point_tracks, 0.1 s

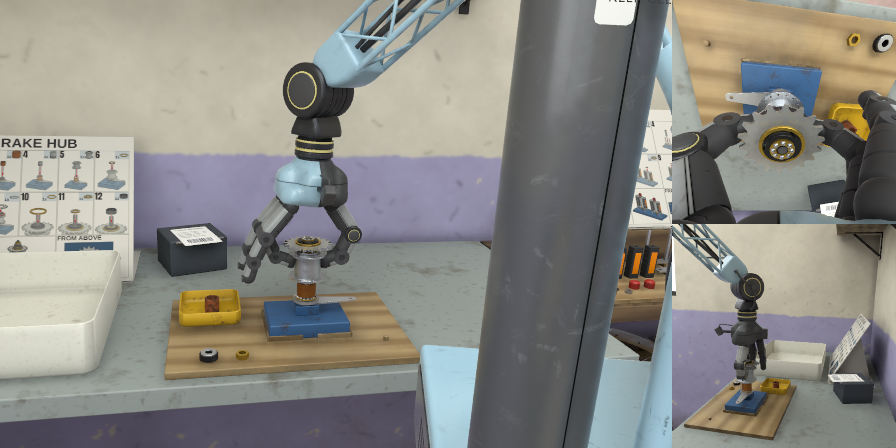R -50 66 982, -9 96 25, -96 -1 -27, 37, tips 0 -35 158, 30 95 176, 0 26 160, -30 94 176. Camera 453, 4 -96 -27
0: (309.8, 191.5, 0.951)
1: (321.2, 263.6, 0.990)
2: (286.8, 263.7, 0.974)
3: (0.000, -0.035, 0.158)
4: (0.030, 0.095, 0.176)
5: (0.000, 0.026, 0.160)
6: (-0.030, 0.094, 0.176)

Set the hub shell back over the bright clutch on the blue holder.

0: (309.4, 195.9, 0.953)
1: (316.5, 267.6, 0.989)
2: (290.9, 267.8, 0.978)
3: (0.000, -0.026, 0.155)
5: (0.000, 0.013, 0.155)
6: (-0.030, 0.095, 0.176)
